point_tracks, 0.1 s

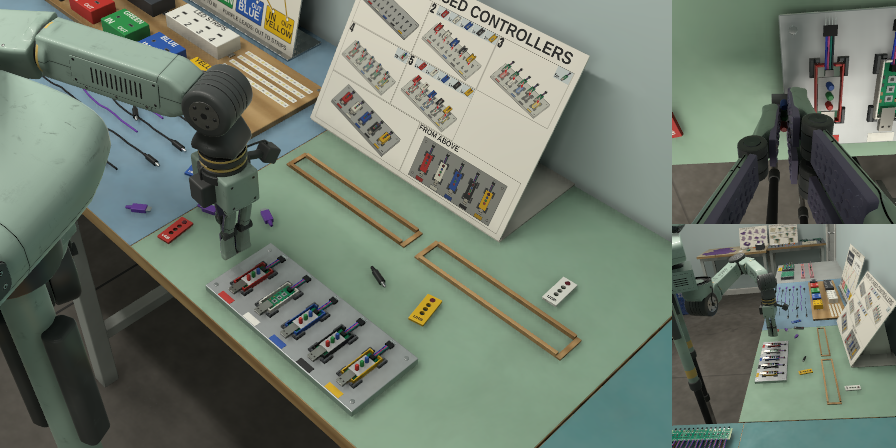R -147 24 1335, 0 72 70, 64 54 -55, 5. Base. Camera 1006, 0 -72 -69
0: (224.3, 175.9, 1.252)
1: (225.9, 235.0, 1.342)
2: (236.0, 244.5, 1.328)
base: (0.000, 0.000, 0.000)

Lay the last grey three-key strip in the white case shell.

0: (255.6, 200.5, 1.223)
1: (256.6, 260.3, 1.312)
2: (265.7, 268.0, 1.301)
